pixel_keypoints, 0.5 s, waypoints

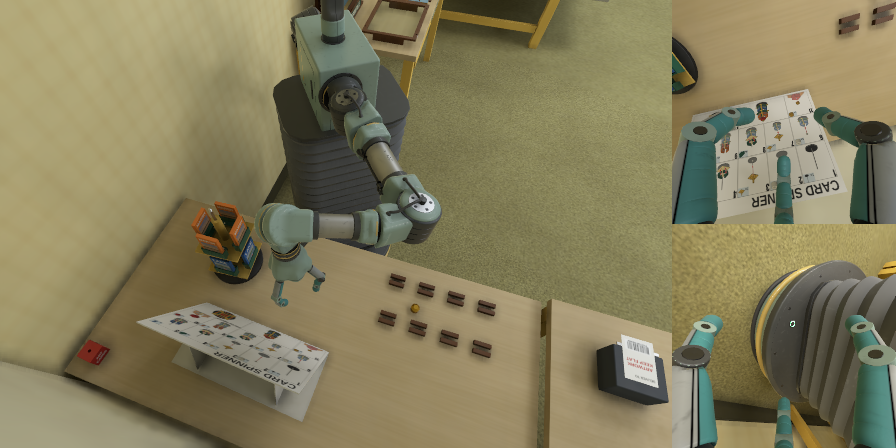R 4 -336 1885, 27 82 51, -17 56 -81, 142, tips 0 -82 147, 71 41 147, -71 41 147. L -96 151 850, 5 64 77, 100 2 -7, 76, tips 0 46 147, 39 -23 147, -40 -23 147. Base. Camera 1820, -1 -53 -85

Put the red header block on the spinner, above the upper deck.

R494374500m500500500 L452551500480593500438592501t500500500i500500500m500500500 B581538339
